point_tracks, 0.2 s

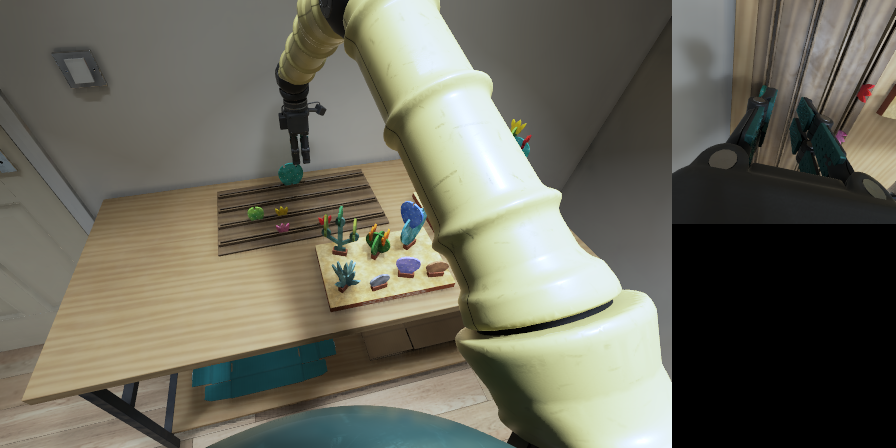R -106 -208 979, 1 71 71, 18 70 -70, 29. Base. Camera 701, 0 -70 -71
0: (295.9, 115.9, 0.894)
1: (298.7, 149.1, 0.996)
2: (300.4, 158.1, 0.962)
base: (0.000, 0.000, 0.000)

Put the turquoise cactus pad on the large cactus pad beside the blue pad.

0: (288.9, 116.1, 0.916)
1: (291.9, 148.3, 1.019)
2: (294.4, 157.1, 0.985)
